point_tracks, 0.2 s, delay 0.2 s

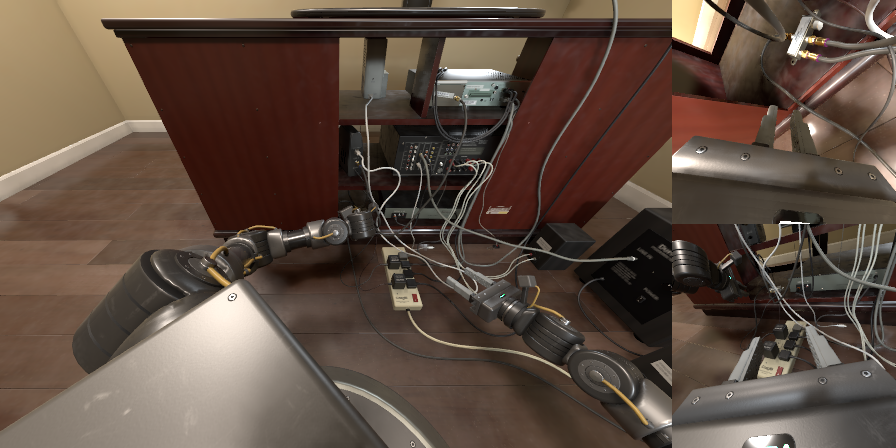R 344 147 619, -43 -39 81, 90 -29 33, 60. L 36 -7 850, -18 -5 98, 45 89 12, 20. Head 45 41. Camera 616, 0 -75 -66
0: (504.8, 306.3, 0.521)
1: (449.0, 281.5, 0.606)
2: (469.6, 270.8, 0.632)
10: (352.5, 222.6, 0.732)
11: (346.7, 225.9, 0.852)
12: (342.1, 216.6, 0.847)
head: (0.780, 0.722)

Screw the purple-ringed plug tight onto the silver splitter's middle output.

10: (337.7, 229.5, 0.670)
11: (341.8, 238.5, 0.792)
12: (333.8, 214.6, 0.787)
head: (0.782, 0.721)
